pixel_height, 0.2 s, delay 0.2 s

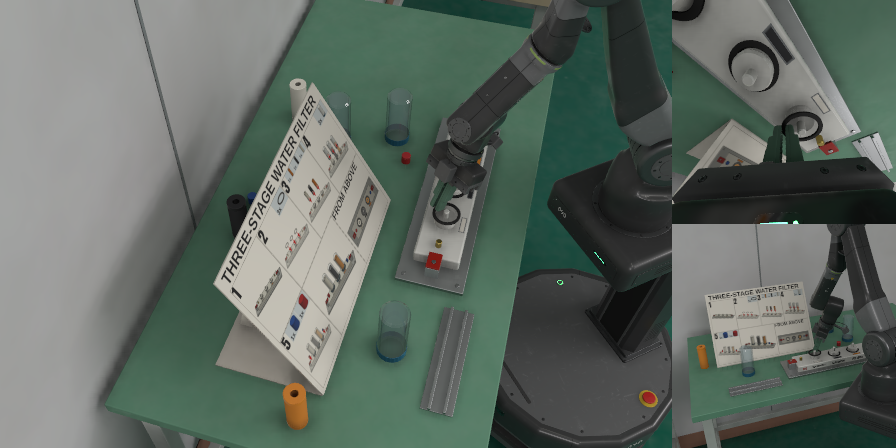R 203 1171 956, -29 94 -19, 63 3 -77, 5. Base. Camera 1248, -1 79 61, 100 1 0

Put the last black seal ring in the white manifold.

R438204072500500501515
